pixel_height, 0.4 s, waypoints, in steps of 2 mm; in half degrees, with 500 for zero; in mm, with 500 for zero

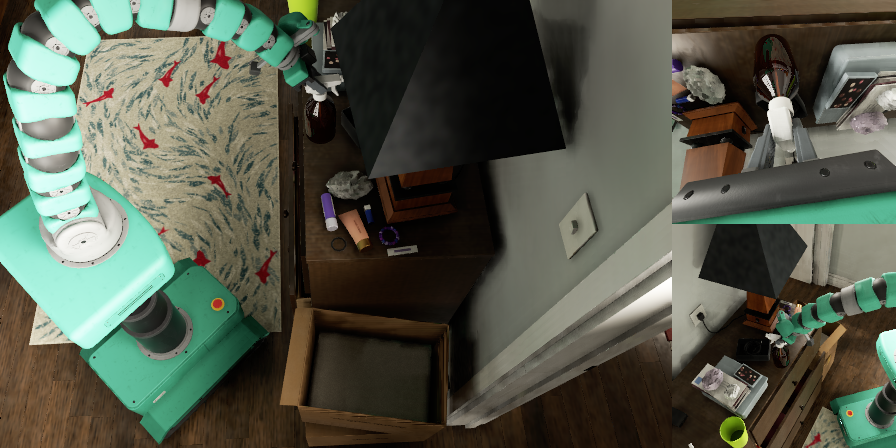R -27 992 877, 55 83 13, -24 0 97, 24. Camera 2134, 1 89 46, 100 -1 0

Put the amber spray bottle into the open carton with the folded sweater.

R314072590500500500476
